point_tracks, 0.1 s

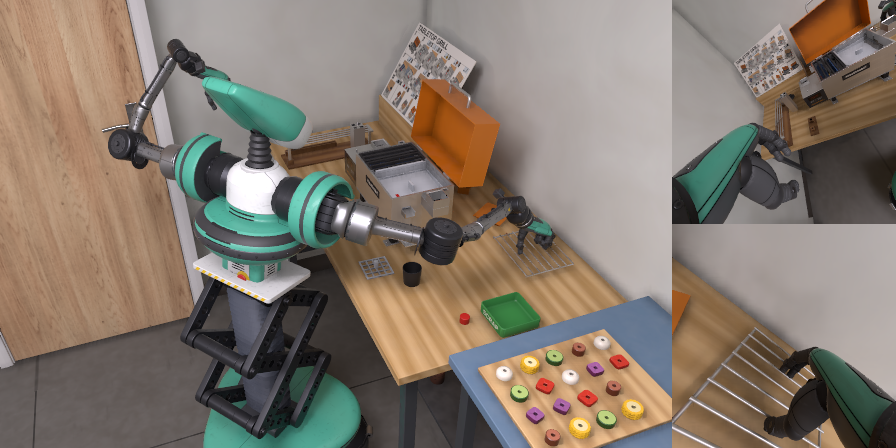R 605 71 1974, 6 81 59, 95 -23 22, 65, tips 15 5 124, 24 86 126, 6 86 125, -10 41 57, -22 41 52. L -364 -383 2043, 4 82 58, -81 36 -46, 35, tips 15 -22 124, 24 -72 126, 6 -72 125, -10 -41 66, -22 -39 60. Base. Camera 1265, -4 -81 -58
0: (536.5, 214.4, 1.904)
1: (519.3, 249.5, 1.965)
2: (543.9, 243.0, 1.983)
3: (0.015, 0.005, 0.124)
4: (0.024, 0.086, 0.126)
5: (0.006, 0.086, 0.125)
6: (-0.010, 0.041, 0.057)
7: (-0.022, 0.041, 0.052)
10: (215.0, 66.8, 1.974)
11: (212.7, 105.2, 2.031)
12: (228.2, 100.4, 2.056)
13: (0.015, -0.022, 0.124)
14: (0.024, -0.072, 0.126)
15: (0.006, -0.072, 0.125)
16: (-0.010, -0.041, 0.066)
17: (-0.022, -0.039, 0.060)
base: (0.000, 0.000, 0.000)

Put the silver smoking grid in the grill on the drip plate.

0: (534.6, 206.5, 1.882)
1: (519.5, 241.8, 1.945)
2: (539.9, 236.1, 1.961)
3: (0.018, 0.045, 0.117)
4: (0.022, 0.068, 0.125)
5: (0.005, 0.067, 0.122)
6: (-0.011, 0.042, 0.057)
7: (-0.021, 0.042, 0.051)
10: (214.7, 66.8, 1.974)
11: (212.4, 105.3, 2.031)
12: (228.0, 100.5, 2.056)
13: (0.015, -0.021, 0.124)
17: (-0.021, -0.039, 0.060)
